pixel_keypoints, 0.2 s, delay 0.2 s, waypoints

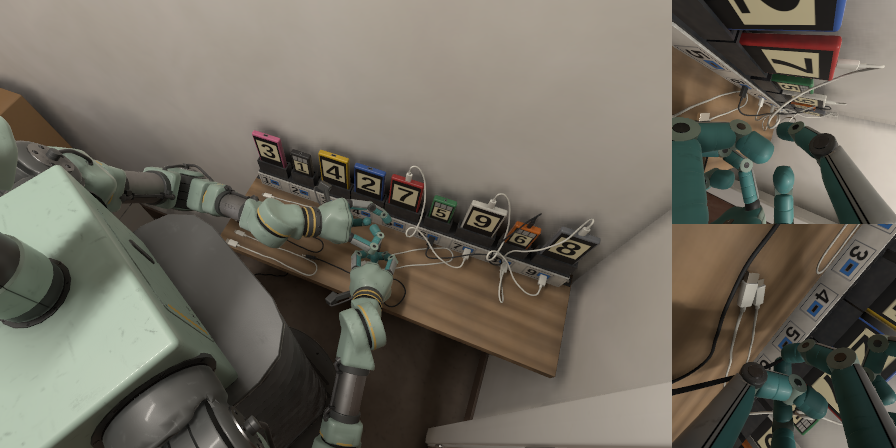R 90 74 910, 19 -47 86, 2 -88 -48, 12, tips 0 28 100, 8 1 141, -7 2 140. L 102 -8 844, 93 -3 36, 14 -90 -42, 10, tips 0 0 146, 16 -10 108, -17 -10 109. Base. Camera 1705, -5 -48 -88

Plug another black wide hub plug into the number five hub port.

R539572551551538540554518535t500500499i485498491m516500491 L497495495552479495549503497t500499500i500500501m500500500 B500500500
